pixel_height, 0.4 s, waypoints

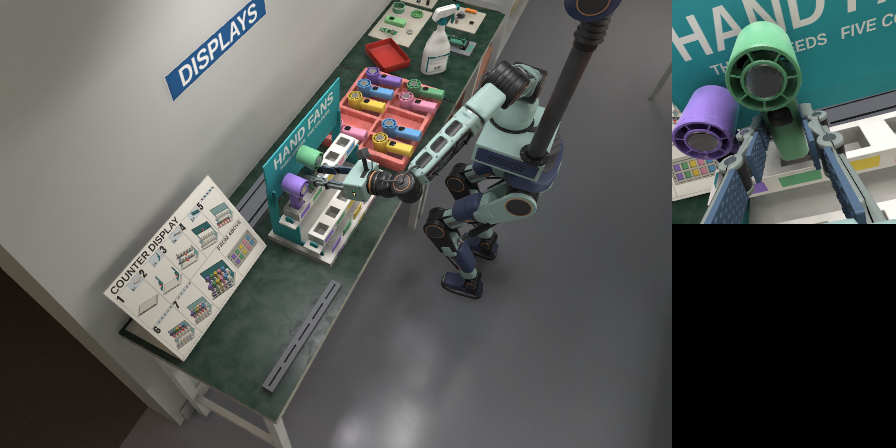R -59 1048 928, -83 33 45, 48 0 88, 34. Base. Camera 1266, 0 81 59, 100 0 0

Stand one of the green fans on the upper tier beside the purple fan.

R314174214500500500490 B500500500
